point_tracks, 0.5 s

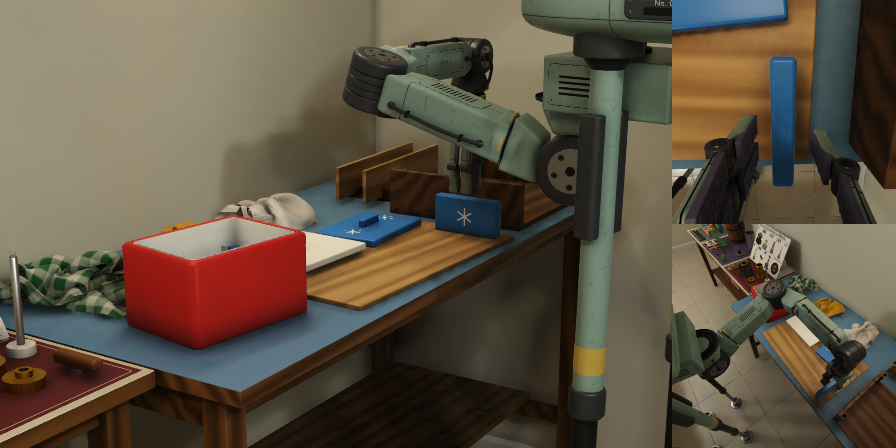R 260 -84 2201, 2 97 26, 60 -21 77, 46. Base. Camera 596, -2 -97 -25
0: (468.0, 119.8, 2.170)
1: (458.5, 183.4, 2.175)
2: (475.7, 177.2, 2.226)
base: (0.000, 0.000, 0.000)

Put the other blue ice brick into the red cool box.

0: (467.8, 141.0, 2.180)
1: (458.2, 204.2, 2.186)
2: (475.4, 197.5, 2.236)
